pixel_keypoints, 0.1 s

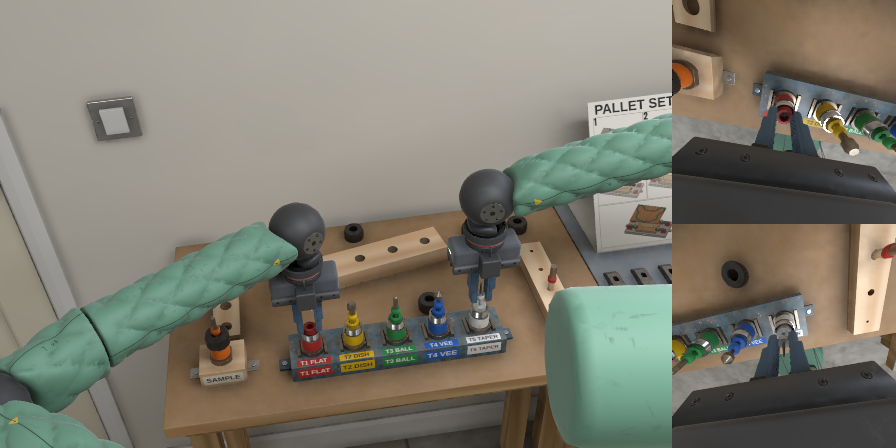R 249 120 1296, 7 77 63, 99 -13 6, 15. L -46 171 1291, 7 77 63, 99 -13 5, 20. Base. Camera 1041, -7 -77 -63

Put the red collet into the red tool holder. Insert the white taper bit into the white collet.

R646528504637608504648605503 L466572500478647500467648501 B500500500
